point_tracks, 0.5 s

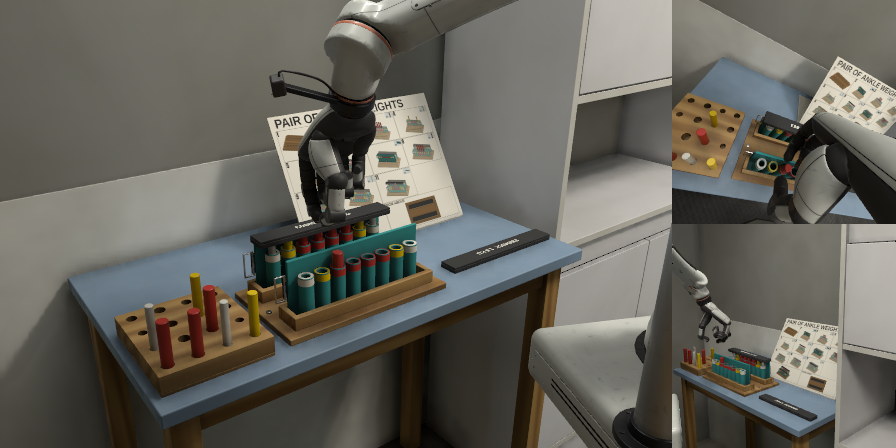R -18 3 988, 3 99 14, -30 -13 94, 15, tips 25 41 154, 25 93 156, 9 62 105, -14 57 94, -30 55 84. Base. Camera 1357, -1 -93 -38
0: (320.8, 145.9, 0.971)
1: (326.5, 226.2, 0.971)
2: (319.9, 223.2, 1.005)
3: (0.025, 0.041, 0.154)
4: (0.025, 0.093, 0.156)
5: (0.009, 0.062, 0.105)
6: (-0.014, 0.057, 0.094)
7: (-0.030, 0.055, 0.084)
base: (0.000, 0.000, 0.000)

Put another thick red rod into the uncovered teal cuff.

0: (298.3, 127.2, 0.943)
1: (307.1, 208.1, 0.970)
2: (296.1, 202.2, 0.998)
7: (-0.030, 0.056, 0.084)
